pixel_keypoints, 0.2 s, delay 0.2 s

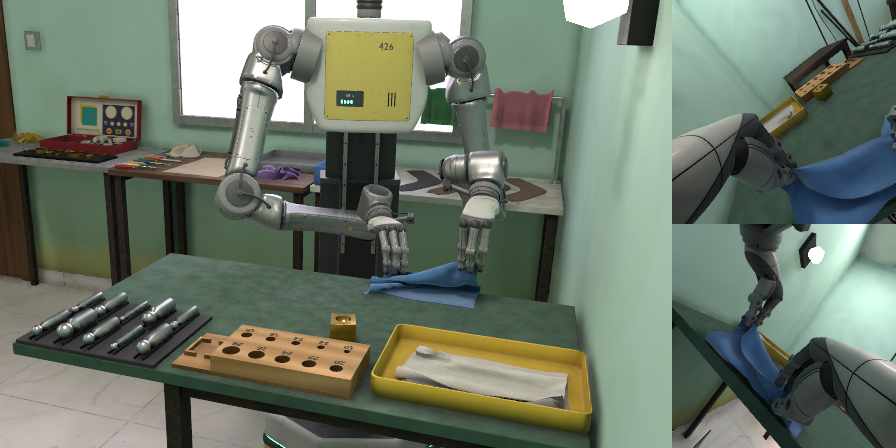R 134 103 1432, 5 94 -34, 11 -34 -93, 14, tips 16 35 134, 25 66 135, 6 66 135, -11 66 132. L 266 83 1328, -9 99 5, 28 -2 96, 0, tips 17 -41 135, 26 -53 135, 7 -53 136, -11 -51 132. Base. Camera 1303, 2 -96 -28

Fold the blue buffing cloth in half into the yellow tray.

R557490498558571503562564499t500495500i500504500m500504500r500505500 L635472500629559502628560498t502481493i496509497m499507497r500499500 B500500500
